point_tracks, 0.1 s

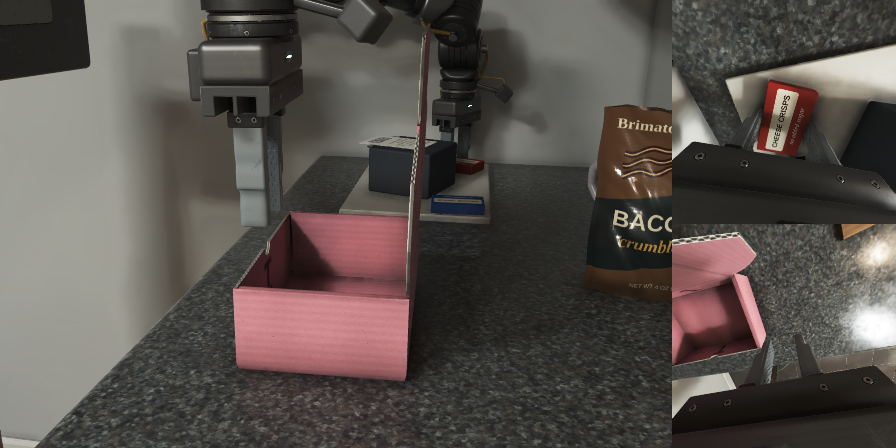R -55 -17 536, 2 95 30, -15 30 -94, 30. L 224 -118 1347, 0 95 31, -57 25 -78, 56. Base. Camera 333, 0 -95 -31
0: (252.8, 36.1, 0.500)
1: (269.4, 192.2, 0.560)
2: (253.0, 210.6, 0.512)
10: (457.4, 96.7, 1.310)
11: (444.8, 164.4, 1.317)
12: (462.7, 157.1, 1.376)
base: (0.000, 0.000, 0.000)

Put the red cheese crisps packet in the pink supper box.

0: (252.6, 36.1, 0.500)
1: (269.2, 192.2, 0.560)
2: (252.8, 210.7, 0.512)
10: (457.5, 89.9, 1.306)
11: (445.1, 157.8, 1.313)
12: (462.7, 150.9, 1.372)
